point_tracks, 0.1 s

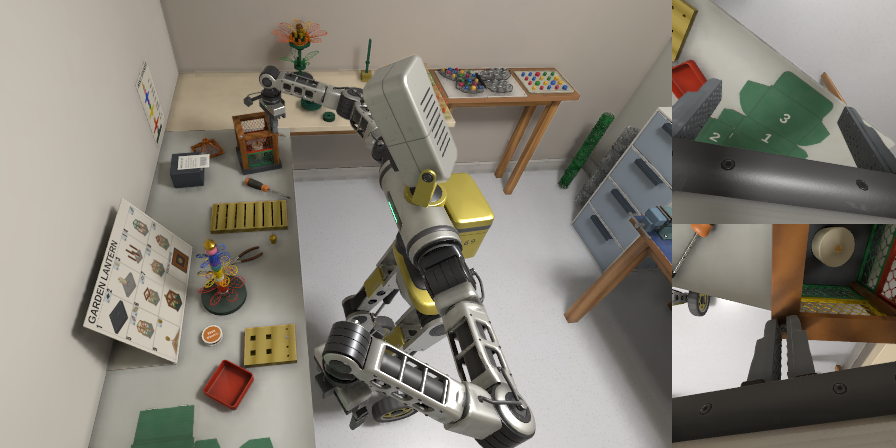R -235 -360 1533, -6 65 76, -58 -64 51, 7. L 4 318 765, -6 65 76, 52 67 -54, 110. Base. Camera 1925, 5 -65 -76
0: (270.6, 99.4, 1.443)
1: (274.5, 129.4, 1.526)
2: (270.9, 125.6, 1.540)
10: (341.6, 368.1, 0.674)
11: (355.9, 424.8, 0.730)
12: (320.0, 362.9, 0.799)
base: (0.000, 0.000, 0.000)

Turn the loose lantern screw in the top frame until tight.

0: (270.6, 99.4, 1.443)
1: (275.2, 130.1, 1.524)
2: (270.2, 124.9, 1.543)
